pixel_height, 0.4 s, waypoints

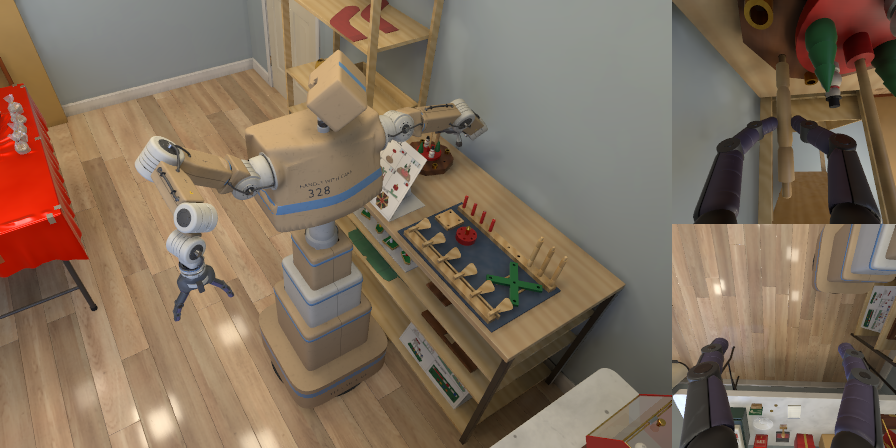R -329 1072 735, 0 100 0, 86 0 51, 126, tips 0 -74 146, 0 74 147. L 504 1287 1860, -34 61 71, -90 0 -43, 13, tips 0 15 146, 0 -14 146. Base. Camera 1417, 1 72 70, 100 -2 0

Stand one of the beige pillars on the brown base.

R203304345500500500500i500500500 L440129127500500500487t500493497i500511496 B500500500
